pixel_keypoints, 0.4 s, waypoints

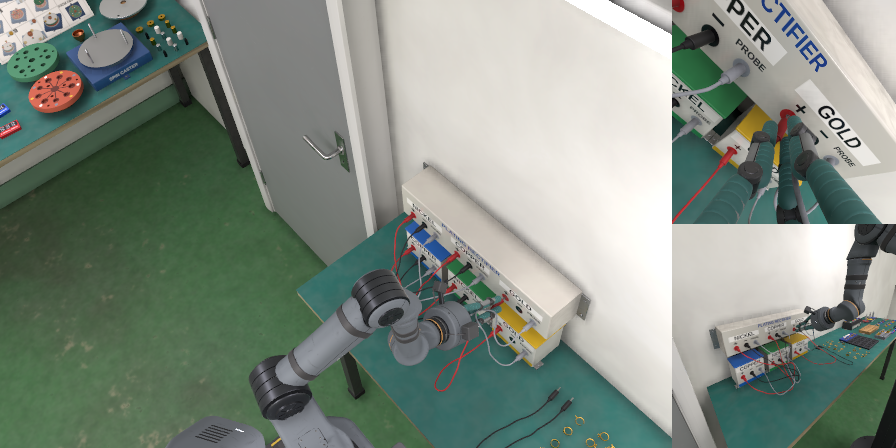R 379 193 1731, 76 -22 62, 25 -78 -58, 14. Base. Camera 2564, -14 -58 -80

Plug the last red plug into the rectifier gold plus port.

R623640500654623498657614502
